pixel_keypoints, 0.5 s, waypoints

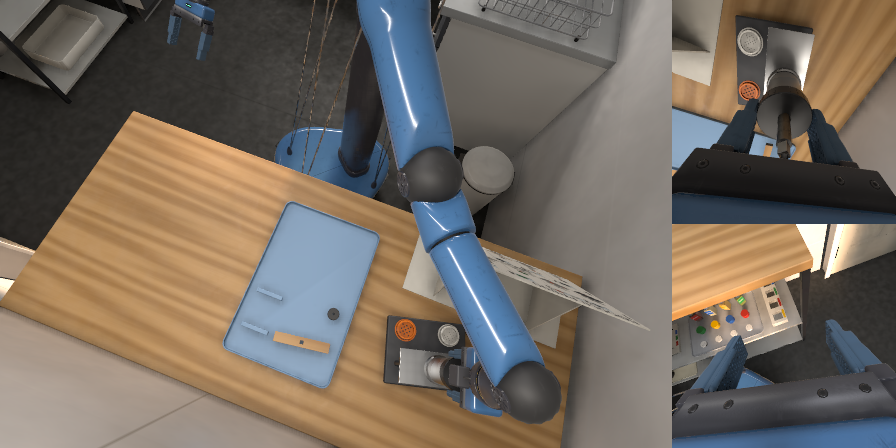R -430 -509 989, -41 79 45, -85 -51 13, 94. L 229 285 648, -6 32 94, -16 93 -33, 59. Base. Camera 1761, 6 -32 -95

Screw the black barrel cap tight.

R360169500 L648732497617761495619684501
